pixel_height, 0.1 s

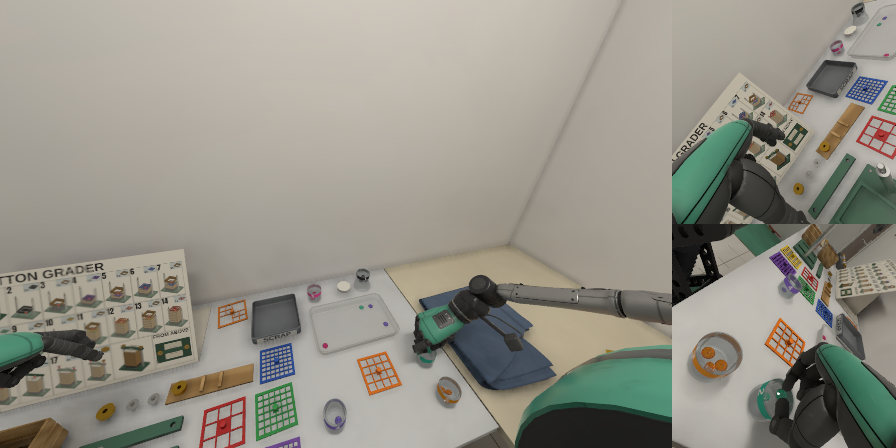R 248 570 354, -4 99 12, -96 -1 -27, 2, tips 18 34 106, 18 59 107, 6 44 67, -10 41 60, -21 40 54. L -397 366 156, -1 100 1, -11 1 -99, 96, tips 15 12 123, 24 -105 124, 6 -106 125, -10 -40 66, -22 -39 60. Base. Camera 616, 1 48 87, 100 -2 0

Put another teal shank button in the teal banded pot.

R425349046500500500499m500500500r500500500l500500500 L045395251t500500500i499500500r500500500l501500500 B500500500
